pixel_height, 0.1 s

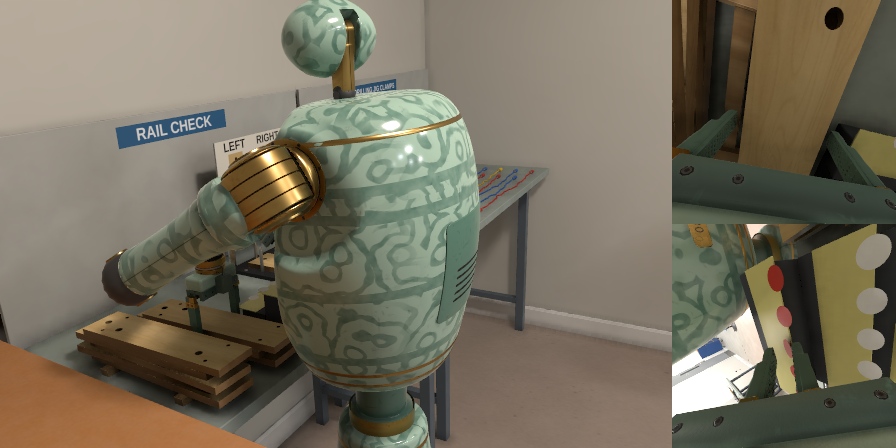R -103 453 1277, 62 67 -40, -57 74 36, 20. L -297 564 1179, 0 100 0, 51 0 86, 110. Base. Camera 623, -2 29 96, 100 6 0

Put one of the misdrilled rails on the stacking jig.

R303252171500500500500 L216320059 B500500500
